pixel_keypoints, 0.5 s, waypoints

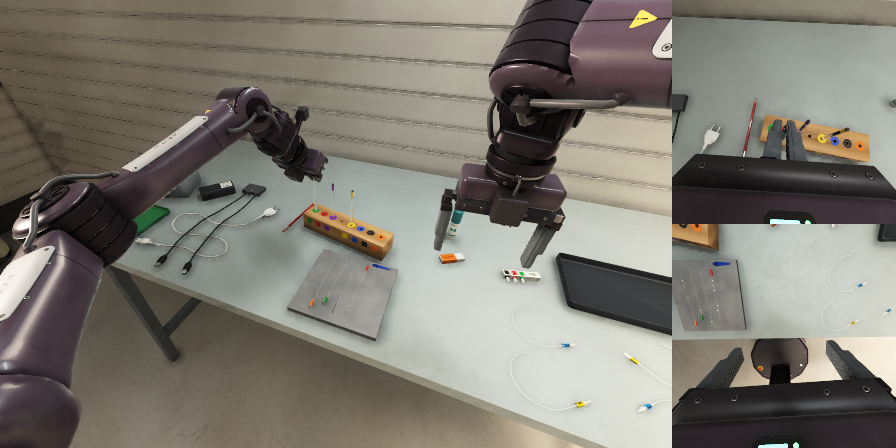R 213 36 433, 0 79 62, 95 19 -24, 110. L -52 -120 748, 30 23 93, 89 28 -36, 5. Camera 1353, 0 -78 -62

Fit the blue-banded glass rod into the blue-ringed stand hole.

R675428501599522501694550501 L494413439518447441506442448
